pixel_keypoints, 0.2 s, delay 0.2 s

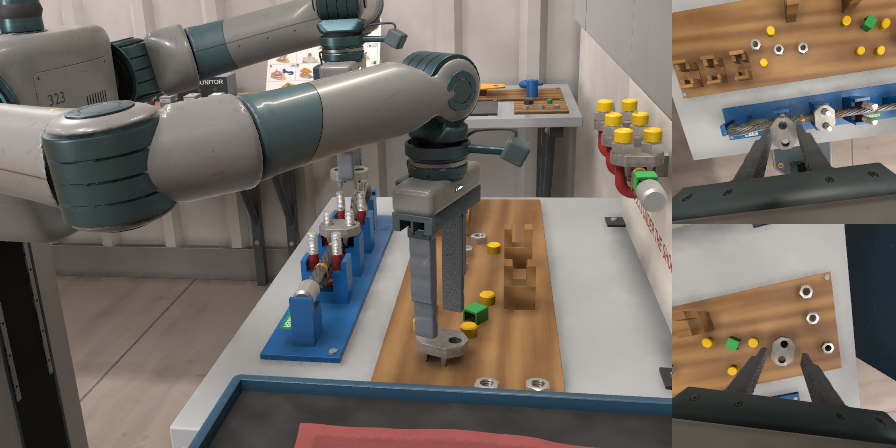R 120 102 879, 6 94 32, -53 30 -79, 62. L 21 -91 1203, 6 94 32, -21 33 -92, 45. Camera 447, -6 -94 -33

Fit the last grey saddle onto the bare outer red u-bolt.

R601482502 L508299500510420505516406497
